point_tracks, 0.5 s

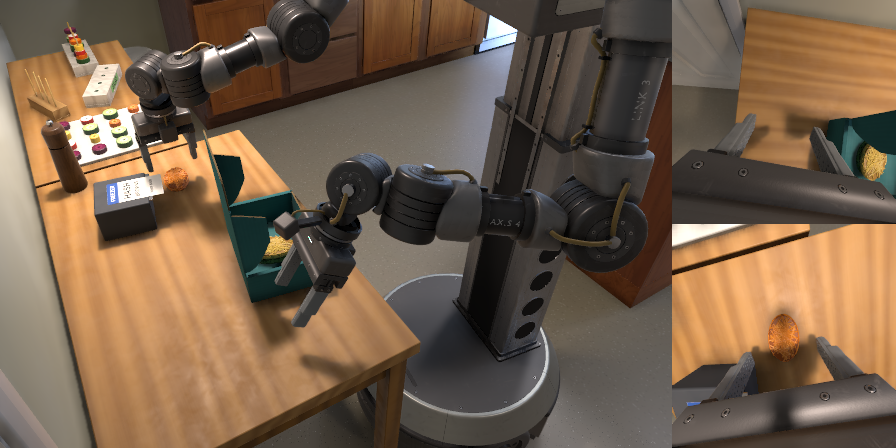R -361 -143 1169, -4 68 73, 87 -34 36, 87. L -64 109 785, -46 78 42, -35 -60 72, 76. Base. Camera 707, -2 -76 -65
0: (159.8, 112.4, 1.081)
1: (146.3, 165.1, 1.149)
2: (194.1, 150.8, 1.188)
10: (328.5, 234.0, 0.734)
11: (282.1, 274.9, 0.819)
12: (301.3, 320.4, 0.751)
base: (0.000, 0.000, 0.000)

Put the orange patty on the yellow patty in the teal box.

0: (163.4, 129.4, 1.124)
1: (151.5, 182.5, 1.184)
2: (196.9, 166.9, 1.228)
10: (328.1, 234.1, 0.734)
11: (281.8, 275.0, 0.820)
12: (301.0, 320.6, 0.751)
